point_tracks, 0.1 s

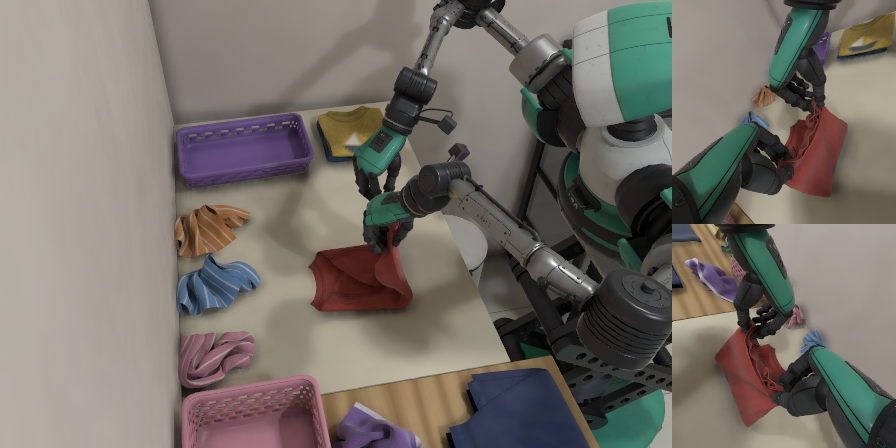R 90 -52 1255, 9 72 69, -78 48 -40, 1, tips 16 36 126, 20 53 126, 4 52 126, -13 47 122, -28 49 109. L 101 28 1173, 9 71 70, 85 31 -42, 0, tips 16 -40 123, 21 -56 125, 4 -55 125, -13 -51 121, -27 -53 109. Base. Camera 1772, 0 -72 -69
0: (378.3, 146.6, 1.172)
1: (385.2, 193.5, 1.259)
2: (377.2, 198.5, 1.251)
3: (0.016, 0.036, 0.126)
4: (0.020, 0.053, 0.126)
5: (0.004, 0.052, 0.126)
6: (-0.013, 0.047, 0.122)
7: (-0.028, 0.049, 0.109)
10: (388.9, 188.8, 1.089)
11: (395.7, 240.3, 1.169)
12: (385.8, 236.7, 1.177)
13: (0.016, -0.040, 0.123)
14: (0.021, -0.056, 0.125)
15: (0.004, -0.055, 0.125)
16: (-0.013, -0.051, 0.121)
17: (-0.027, -0.053, 0.109)
base: (0.000, 0.000, 0.000)

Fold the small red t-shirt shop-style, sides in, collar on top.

0: (365.2, 150.1, 1.176)
1: (376.6, 196.1, 1.262)
2: (368.9, 201.4, 1.255)
3: (0.017, 0.059, 0.117)
4: (0.019, 0.041, 0.121)
5: (0.004, 0.045, 0.123)
10: (374.8, 193.2, 1.092)
11: (386.5, 243.2, 1.171)
12: (376.8, 240.1, 1.180)
13: (0.017, -0.053, 0.118)
14: (0.020, -0.048, 0.122)
15: (0.005, -0.052, 0.123)
16: (-0.013, -0.052, 0.121)
